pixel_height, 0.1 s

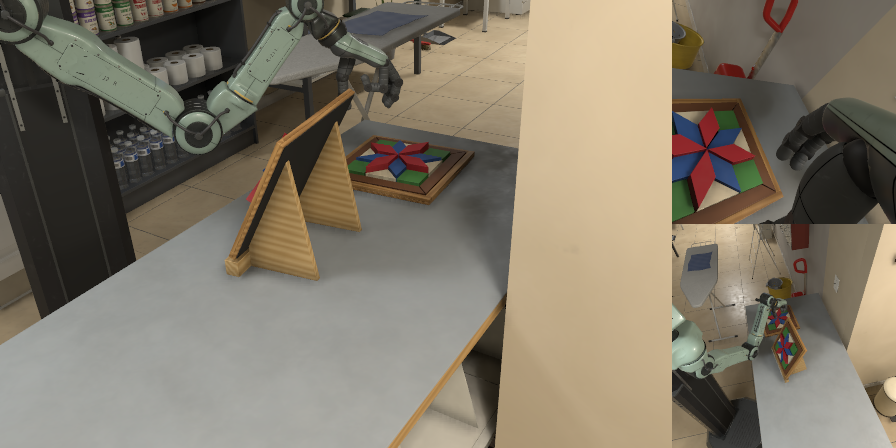R 41 528 1491, 1 100 0, 99 -1 15, 70, tips 20 12 149, 30 101 150, 8 101 150, -14 48 80. Base. Camera 755, -3 49 87, 100 5 0

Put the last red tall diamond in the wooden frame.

R365102223500495501501t500500500i500500500m500500500r500500500 B500500500
